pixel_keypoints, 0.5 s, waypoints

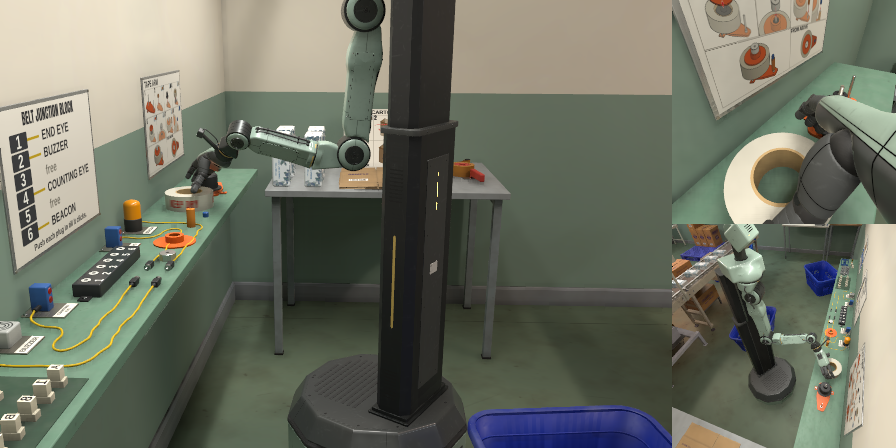R -461 -116 2087, -56 83 8, -26 -27 93, 115, tips 20 -40 128, 27 152 129, 5 153 129, -16 152 127. Base. Camera 533, 1 -96 -28

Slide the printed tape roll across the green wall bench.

R372408502353464502351449502t500506507i500493507m500494507r500493506 B500500500
